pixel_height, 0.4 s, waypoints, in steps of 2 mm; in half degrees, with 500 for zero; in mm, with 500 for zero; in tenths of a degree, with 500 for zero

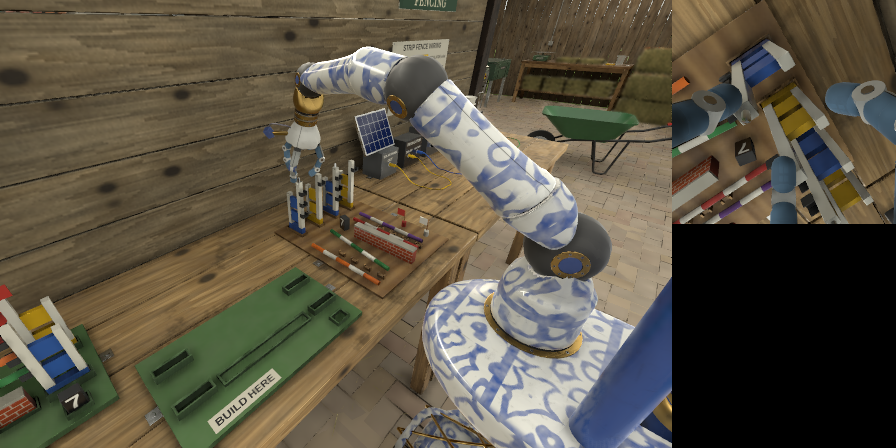R -106 349 847, -19 97 17, 25 -12 96, 59, tips 0 -38 146, 33 19 147, -32 19 147. Base. Camera 1407, 0 53 85, 100 0 0

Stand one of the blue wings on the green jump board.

R298173528500500500489t500504501i495497500m505497500 B500500500
